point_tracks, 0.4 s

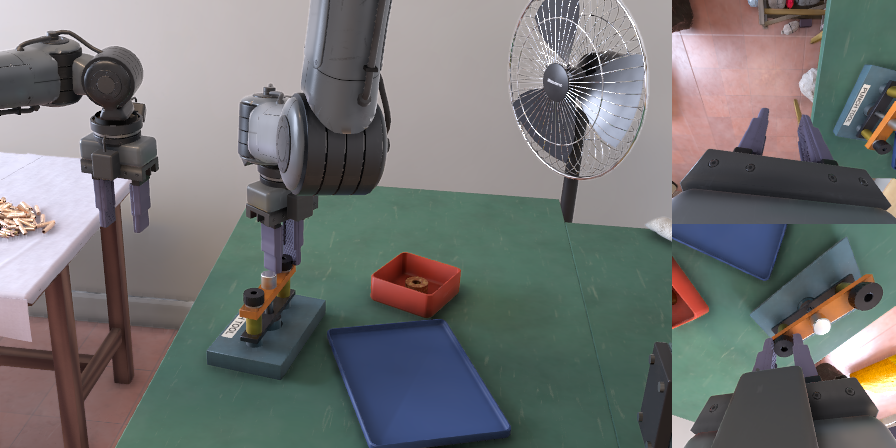R -77 50 1310, -3 91 42, -69 29 -66, 27. L -302 -7 1296, -3 91 42, 96 15 -26, 42. Base. Camera 702, 3 -91 -42
0: (281.7, 180.8, 1.259)
1: (293.4, 252.7, 1.326)
2: (269.6, 262.8, 1.295)
10: (116.9, 138.5, 1.245)
11: (143.0, 221.1, 1.288)
12: (103.8, 214.7, 1.304)
base: (0.000, 0.000, 0.000)

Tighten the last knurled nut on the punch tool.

0: (280.9, 180.9, 1.259)
1: (292.4, 255.2, 1.318)
2: (269.3, 260.4, 1.302)
10: (116.5, 138.8, 1.245)
11: (142.6, 221.3, 1.288)
12: (103.4, 215.0, 1.304)
